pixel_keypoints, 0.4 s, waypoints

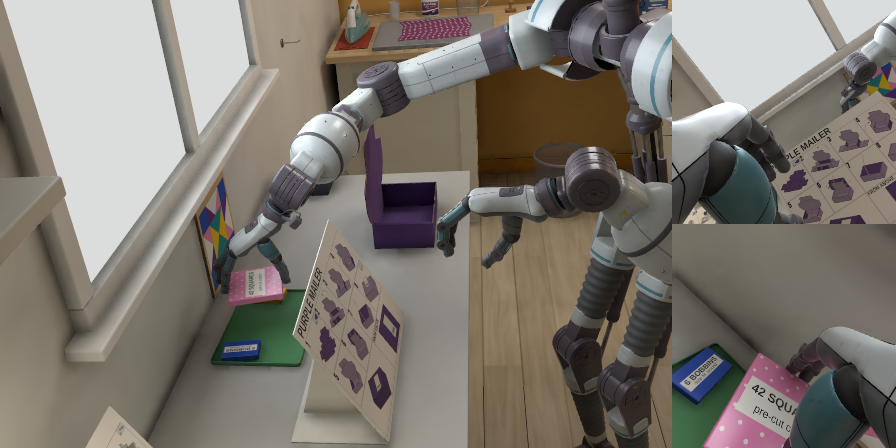R -188 135 1885, 10 87 49, -99 14 -3, 119, tips 21 -12 152, 30 130 152, 6 131 152. L 237 47 1420, -31 78 54, 92 38 -3, 50, tips 21 -23 153, 30 -93 154, 6 -93 154. Base. Camera 1941, -11 -87 -48

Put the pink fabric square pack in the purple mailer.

R430451498464507505412528493t501514503i500487503m500498500 L660458501652550501613527501t500500501i500500500 B500500500
